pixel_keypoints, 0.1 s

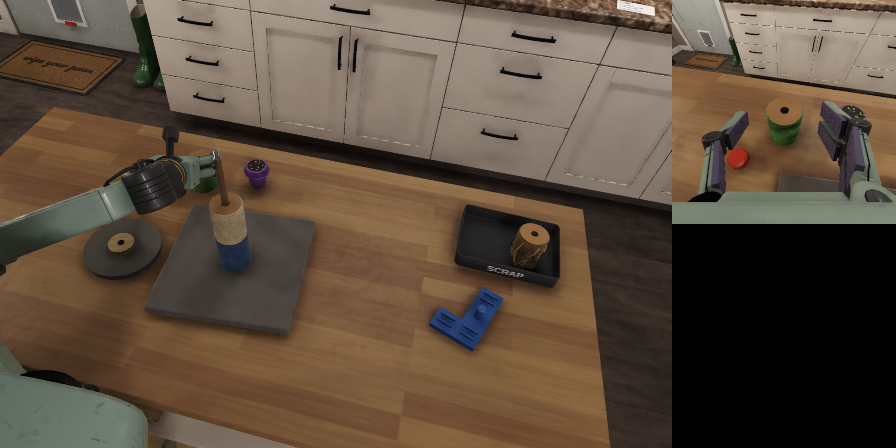R -300 -134 1043, 1 -31 95, 100 5 1, 88. Base. Camera 806, 4 -67 -74

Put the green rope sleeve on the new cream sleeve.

R340423514337403512380407512 B500500500
